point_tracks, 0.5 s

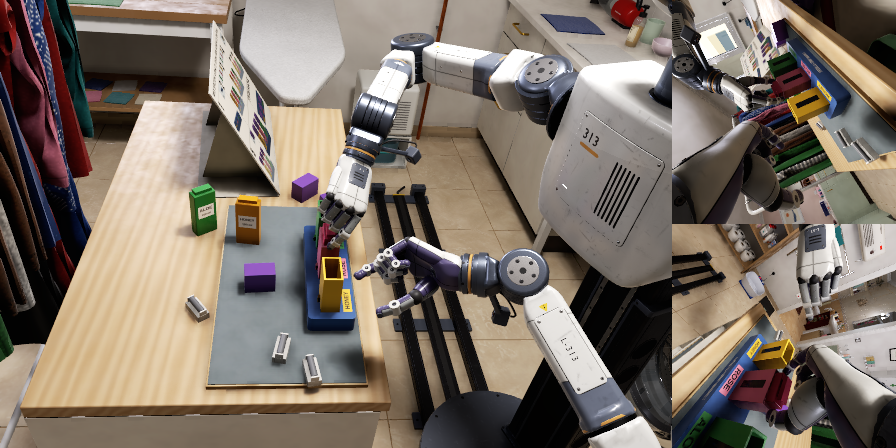R -9 13 1034, -50 70 51, 7 62 -78, 36, tips 15 12 124, 15 82 125, 6 44 66, -10 42 57, -22 40 52. L 57 104 865, -90 41 -12, 37 60 -71, 44, tips 14 -6 124, 15 -87 125, 6 -43 74, -10 -40 66, -21 -39 59. Base. Camera 796, 9 -78 -62
0: (364.9, 182.0, 0.973)
1: (329.3, 220.4, 1.056)
2: (331.4, 239.8, 1.012)
3: (0.015, 0.012, 0.124)
4: (0.015, 0.082, 0.125)
5: (0.006, 0.044, 0.066)
6: (-0.010, 0.042, 0.057)
7: (-0.022, 0.040, 0.052)
10: (440.6, 257.7, 0.879)
11: (380.7, 305.1, 0.843)
12: (363.5, 276.4, 0.888)
13: (0.014, -0.006, 0.124)
14: (0.015, -0.087, 0.125)
15: (0.006, -0.043, 0.074)
16: (-0.010, -0.040, 0.066)
17: (-0.021, -0.039, 0.059)
base: (0.000, 0.000, 0.000)

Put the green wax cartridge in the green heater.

0: (366.9, 177.3, 0.967)
1: (331.0, 216.1, 1.051)
2: (333.1, 236.0, 1.006)
3: (0.015, 0.010, 0.124)
4: (0.015, 0.083, 0.125)
5: (0.006, 0.043, 0.074)
6: (-0.010, 0.041, 0.063)
7: (-0.021, 0.039, 0.057)
10: (440.6, 257.7, 0.879)
11: (380.7, 305.0, 0.843)
12: (363.5, 276.5, 0.888)
15: (0.006, -0.044, 0.074)
16: (-0.010, -0.040, 0.065)
17: (-0.021, -0.039, 0.060)
